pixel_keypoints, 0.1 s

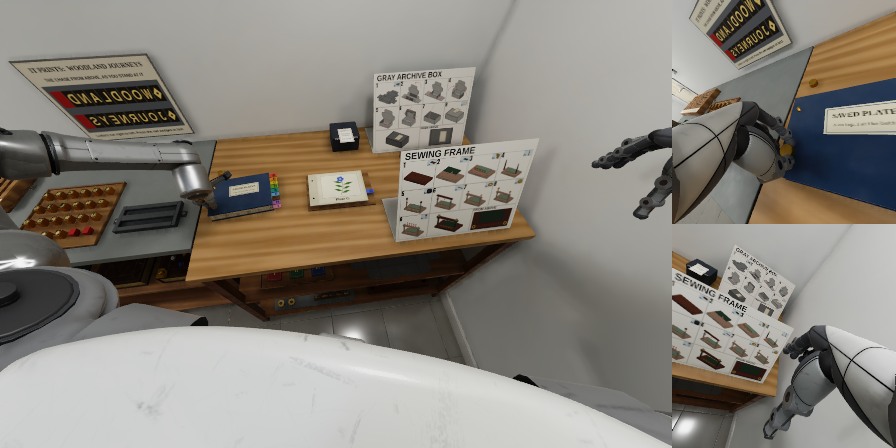R 529 -72 416, 0 54 84, 16 -83 53, 104, tips 9 -10 133, 25 112 135, 7 113 135, -11 113 131. L -438 -65 793, 1 53 85, 77 54 -35, 7, tips 17 -41 132, 30 -68 135, 4 -60 134, -11 -45 64. Base. Head 9 57. Camera 1565, 0 -54 -84

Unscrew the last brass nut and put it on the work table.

R865353500 L359435503378471507374470498t499498499i493509497m503499500r500499497 B500500500
